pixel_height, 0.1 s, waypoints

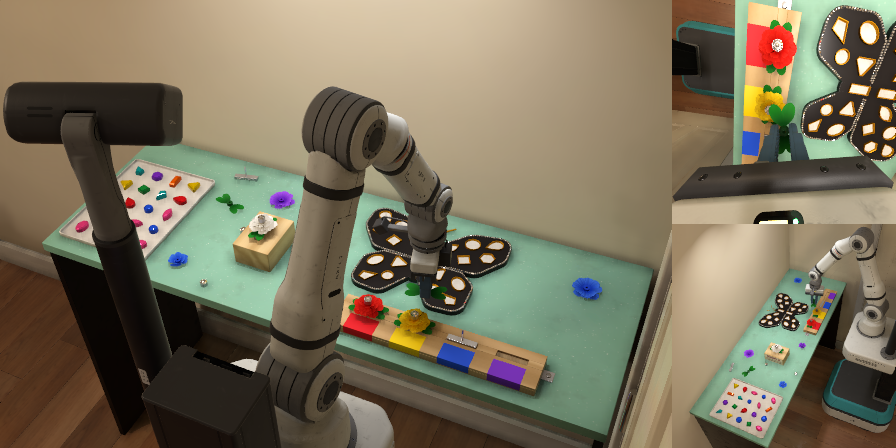R 113 1157 1115, 0 100 0, 21 0 98, 14. Base. Camera 1267, -4 66 75, 100 5 0

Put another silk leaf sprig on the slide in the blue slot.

R457306105500522499493 B500500500
